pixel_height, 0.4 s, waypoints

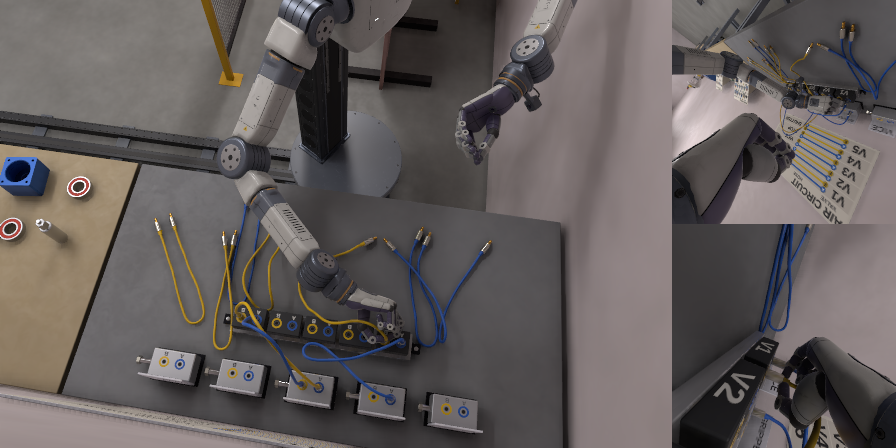R 102 1107 180, 27 36 -89, 96 -1 28, 0, tips 16 36 106, 19 55 108, 6 44 63, -10 42 57, -22 41 51. L 268 851 496, -15 -4 -99, 86 -50 -11, 0, tips 14 -46 122, 22 -51 126, 4 -49 125, -13 -51 122, -28 -53 109. Base. Camera 1184, -1 92 38, 100 1 0

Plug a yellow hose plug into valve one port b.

R386343068502500502500t505521486i504480486m500501499r500500499l501499501 L478157332500500500501t504478489i497516493m501505497r500499500l500500500 B500500500
